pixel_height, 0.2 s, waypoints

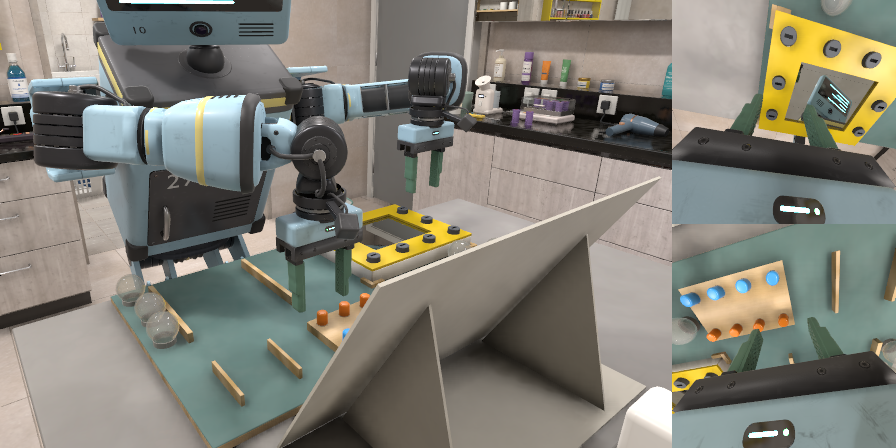R -21 347 617, 0 100 0, -80 0 -60, 64. L 176 294 971, 0 100 0, -80 0 -61, 57. Base. Camera 420, 0 37 93, 100 0 0

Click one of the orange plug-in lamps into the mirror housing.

R320297065500500500500 L422183126 B500500500
